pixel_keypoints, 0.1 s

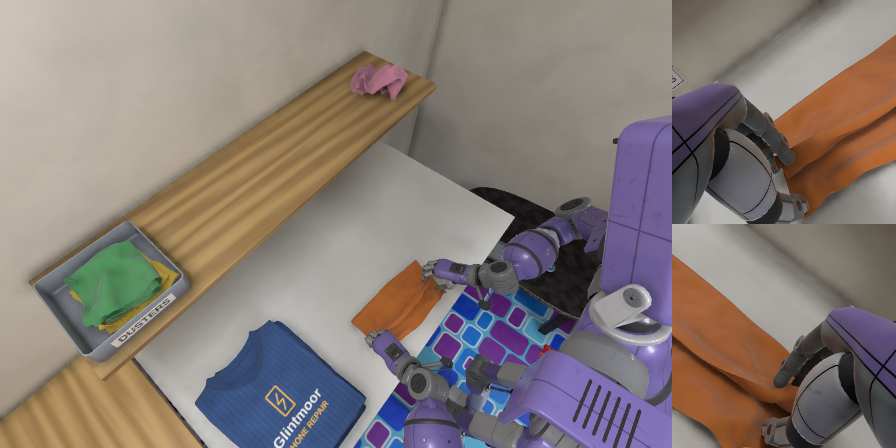R 299 184 1102, -23 47 85, -82 -56 9, 29, tips 15 25 124, 21 69 125, 4 68 125, -12 69 122. L 134 342 996, -11 36 93, 60 77 -23, 29, tips 15 -25 125, 21 -68 126, 4 -68 126, -12 -69 121. Base. Camera 1826, 0 -56 -83

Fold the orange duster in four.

R612567499599593499588583498t500500500i500500500m500500500r500500500 L557675503553690501541665504t500500500i500500500m500501500r500500500 B500500500
